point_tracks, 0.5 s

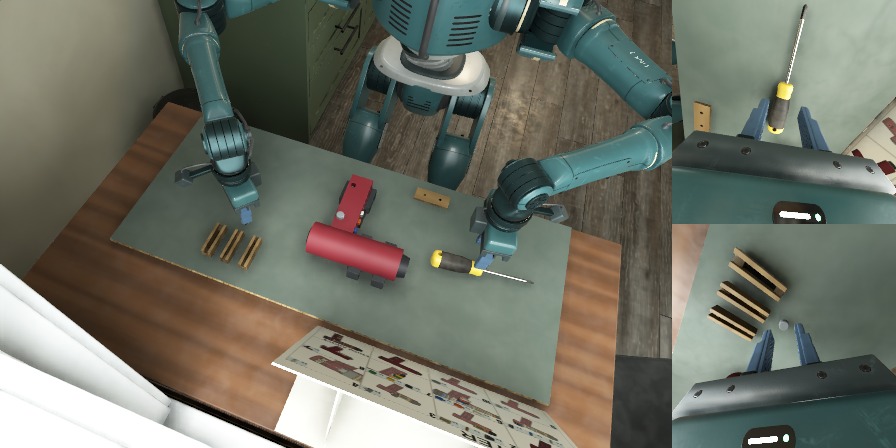R -187 -27 930, -4 53 85, -48 -75 45, 30. L 271 51 863, -4 53 85, -23 82 -52, 42. Base. Camera 839, 3 -53 -85
0: (232.2, 172.1, 0.828)
1: (246.2, 218.9, 0.918)
2: (236.5, 200.3, 0.941)
10: (503.4, 215.6, 0.761)
11: (480.1, 265.2, 0.847)
12: (482.2, 236.8, 0.879)
base: (0.000, 0.000, 0.000)

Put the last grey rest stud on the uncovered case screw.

0: (234.0, 179.8, 0.848)
1: (247.7, 225.0, 0.938)
2: (238.2, 206.7, 0.961)
10: (503.2, 215.7, 0.761)
11: (479.8, 265.3, 0.847)
12: (482.0, 236.9, 0.879)
